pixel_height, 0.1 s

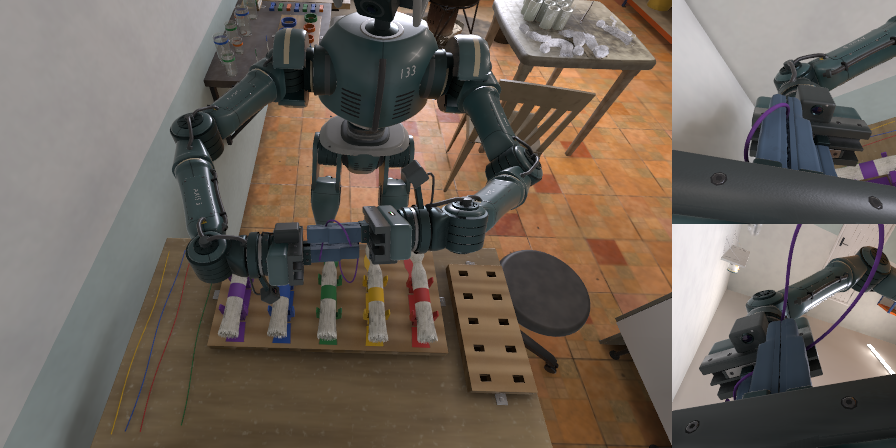R 33 442 253, 100 1 8, -7 57 82, 0. L -19 389 248, -100 1 -7, -5 63 77, 0. Base. Camera 771, 2 83 56, 100 -2 0

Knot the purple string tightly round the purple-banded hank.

R350249329500500500500 L314265352519499501499 B500500500
